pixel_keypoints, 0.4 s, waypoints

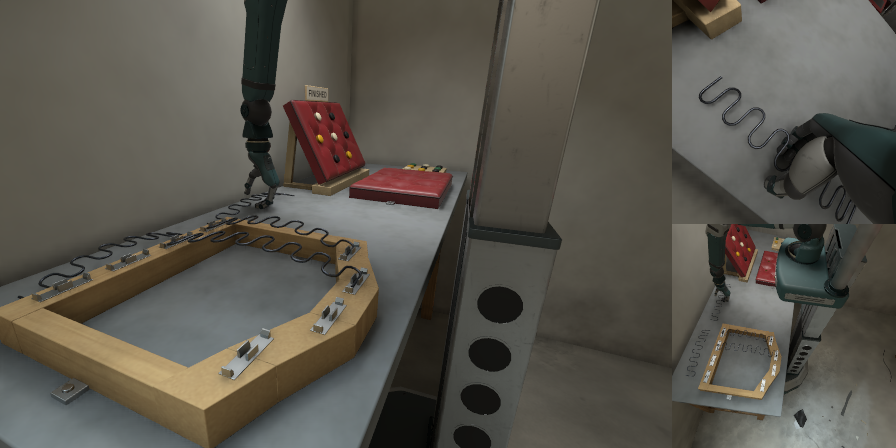R -233 -78 961, -57 66 49, 72 69 -11, 35, tips 15 22 124, 21 72 126, 4 73 125. Base. Camera 1072, 2 -95 -32

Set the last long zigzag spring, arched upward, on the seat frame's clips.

R437414503413454502421466504t501515496i500487497m500492498 B500500500
